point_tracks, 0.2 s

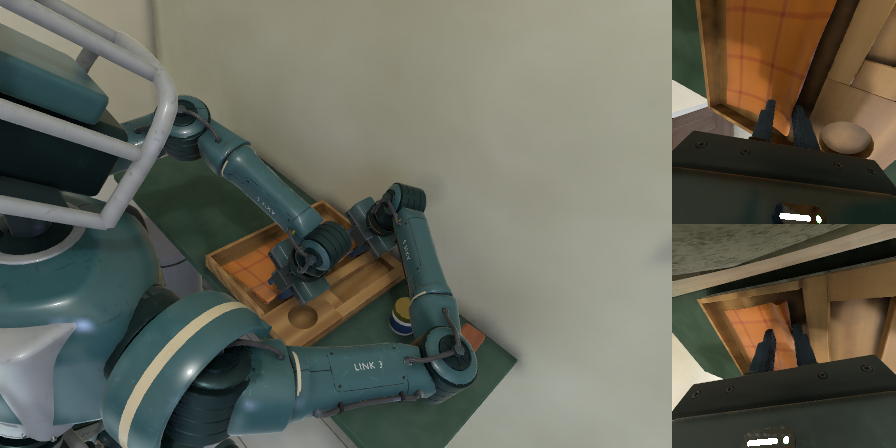R 31 47 980, -44 41 80, 55 83 -12, 24. L -108 120 867, -45 41 79, 55 83 -12, 24. Base. Camera 701, 15 -75 -65
0: (378.2, 221.6, 0.885)
1: (343.6, 236.2, 0.983)
2: (354.9, 253.3, 0.978)
10: (303.3, 264.3, 0.772)
11: (284.8, 295.7, 0.865)
12: (272.4, 276.1, 0.870)
base: (0.000, 0.000, 0.000)

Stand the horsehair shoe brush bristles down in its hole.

0: (378.6, 211.8, 0.873)
1: (339.9, 223.4, 0.974)
2: (363.1, 255.3, 0.960)
10: (301.9, 252.6, 0.759)
11: (292.0, 297.9, 0.846)
12: (266.9, 261.1, 0.861)
